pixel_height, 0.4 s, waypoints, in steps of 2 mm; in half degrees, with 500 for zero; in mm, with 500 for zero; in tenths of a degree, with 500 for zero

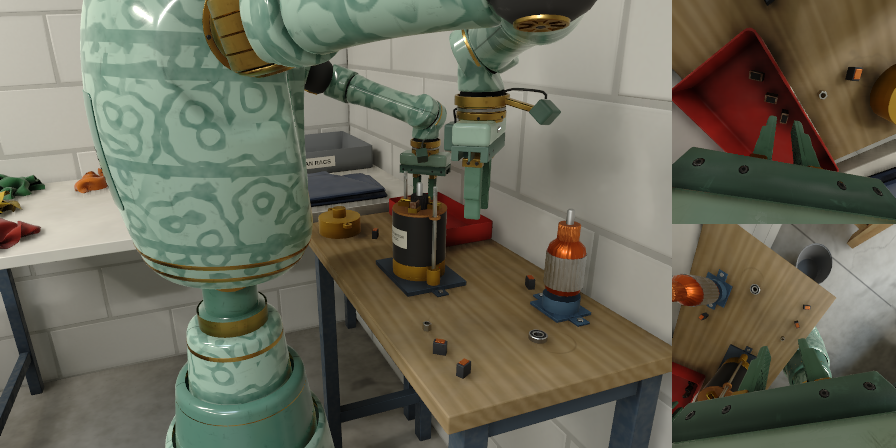R 187 232 693, 0 100 -1, -46 -1 -89, 39. L 196 388 1198, -1 100 0, -89 0 46, 22. Base. Camera 1243, -2 34 94, 100 4 0

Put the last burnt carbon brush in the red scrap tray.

R476204505 L420169481500500500505 B500500500
